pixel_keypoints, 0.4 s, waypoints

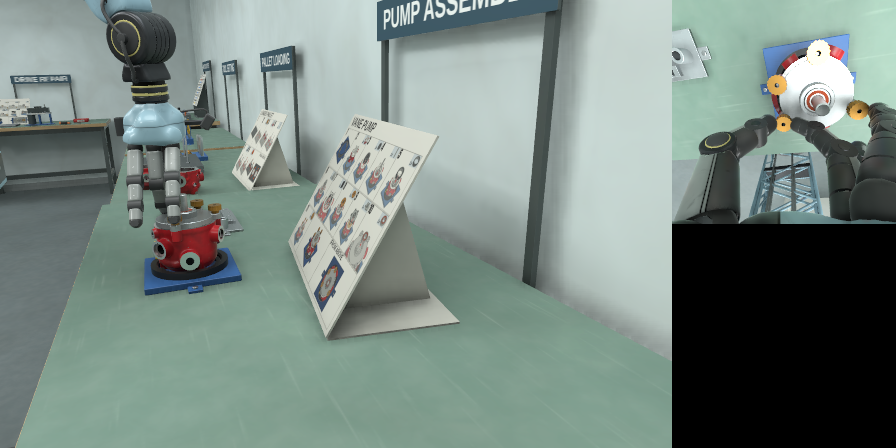R -312 -45 912, 2 94 34, 16 33 -93, 17, tips 0 -22 175, 30 112 166, 0 18 177, -30 110 169. Base. Camera 338, -2 -96 -28

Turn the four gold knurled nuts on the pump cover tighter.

R320365501332460493329465508t500525489i500492505m500465481r500492505
